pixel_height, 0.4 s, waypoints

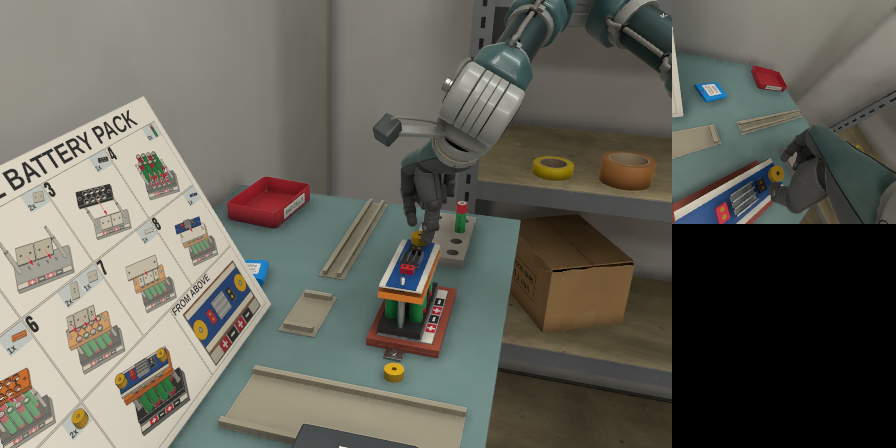R 113 403 823, 0 100 1, -29 -1 96, 20, tips 15 22 124, 15 72 125, 6 43 74, -10 40 66, -22 39 60. Base. Camera 517, 0 44 90, 100 0 0

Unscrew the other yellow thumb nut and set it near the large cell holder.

R419229107500500500495t500504500i500496500m500500500l501500499 B500500500
